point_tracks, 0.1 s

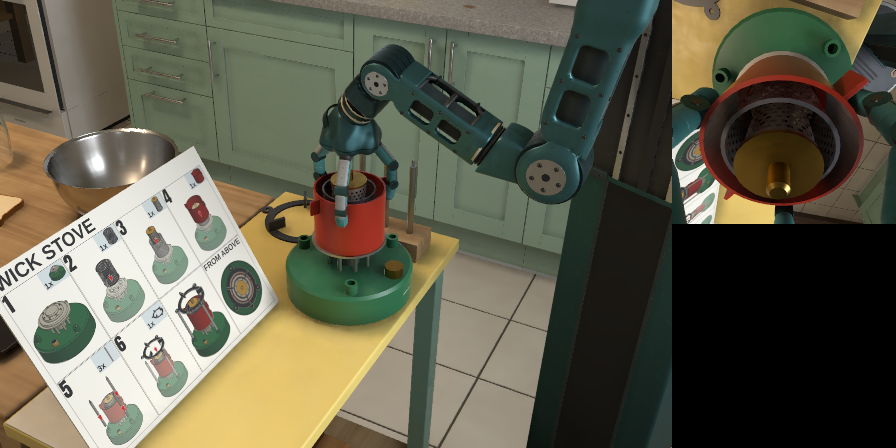R 24 -44 1257, 1 85 53, 73 35 -58, 116, tips 0 -68 153, 56 32 153, -58 33 153. Base. Camera 817, -1 -85 -53
0: (349.9, 129.1, 1.194)
1: (319.6, 182.6, 1.297)
2: (381.6, 210.4, 1.218)
3: (0.000, -0.068, 0.153)
4: (0.056, 0.032, 0.153)
5: (-0.058, 0.033, 0.153)
base: (0.000, 0.000, 0.000)

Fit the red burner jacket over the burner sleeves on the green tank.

0: (349.8, 129.1, 1.194)
1: (322.6, 178.4, 1.309)
2: (378.5, 215.2, 1.205)
3: (0.000, -0.075, 0.153)
4: (0.064, 0.037, 0.153)
5: (-0.064, 0.037, 0.153)
